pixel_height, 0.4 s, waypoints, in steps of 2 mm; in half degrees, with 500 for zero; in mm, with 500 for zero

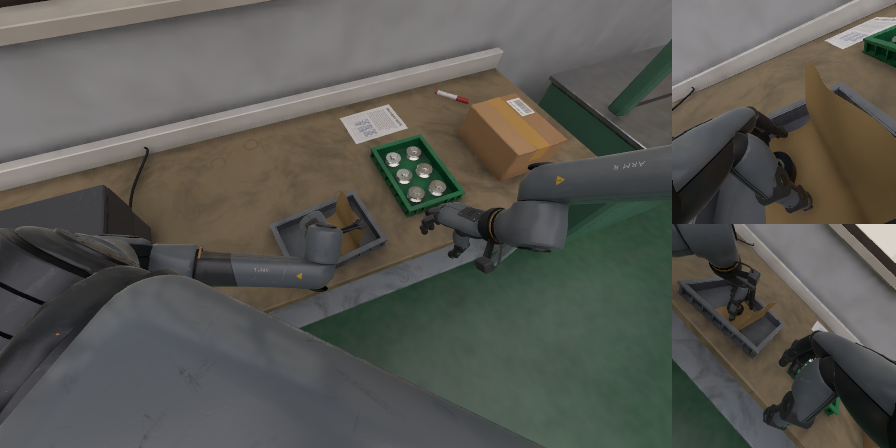R 236 577 302, -1 100 1, -56 -1 83, 60, tips 17 8 124, 27 85 125, 6 85 125, -16 85 121. L -30 705 388, 20 97 13, 55 0 -84, 56, tips 21 3 124, 28 -96 127, 6 -44 74, -13 -41 66. Camera 1545, 0 86 51, 100 0 0

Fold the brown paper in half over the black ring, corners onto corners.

R439239484500500500499t500500500i500500500m500500500r500500500 L309241415500500502497t495497500i500496498m500500500r500500499
